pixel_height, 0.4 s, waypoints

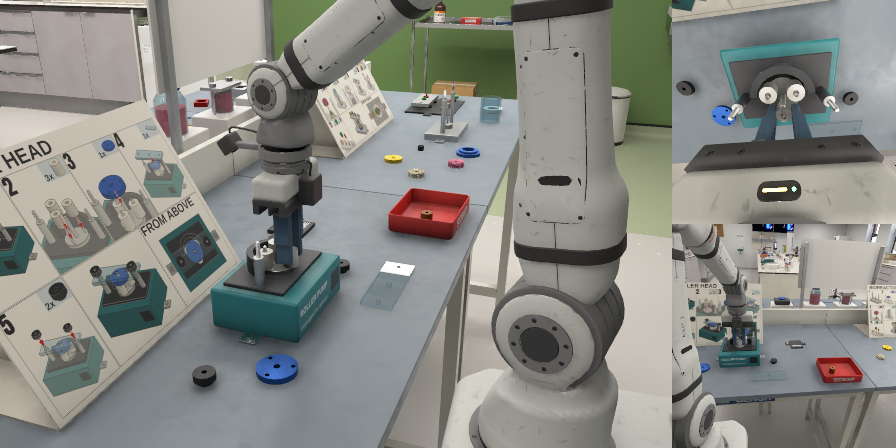R -67 390 817, 0 100 0, 36 -1 93, 21. Camera 484, 0 39 92, 100 1 0

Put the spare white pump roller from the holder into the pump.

R289251093500500500517
